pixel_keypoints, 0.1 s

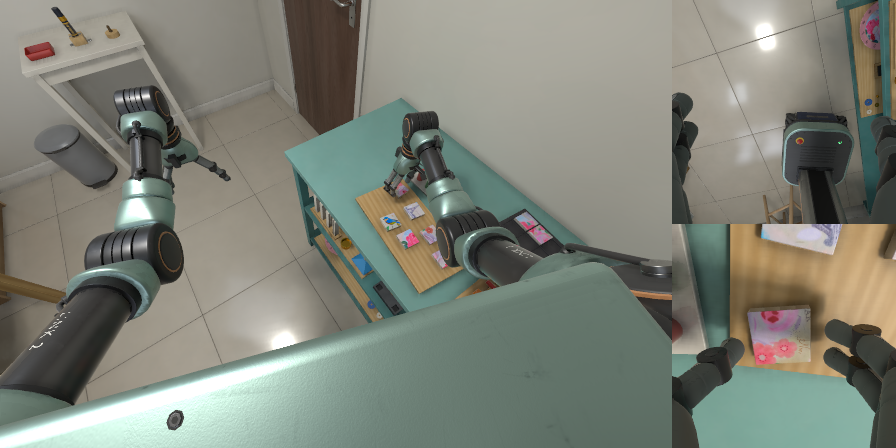R 210 -128 854, 0 49 87, -78 54 -31, 59, tips 0 -39 146, 12 38 147, -12 38 147. L -381 -116 717, 0 50 87, 97 -22 13, 126, tips 0 75 145, 12 -74 147, -12 -74 147. Base. Camera 727, 0 -50 -87

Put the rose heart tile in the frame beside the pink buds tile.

R571406514570436511555452514t500504500i500496500m500496500 L339388500 B500500500
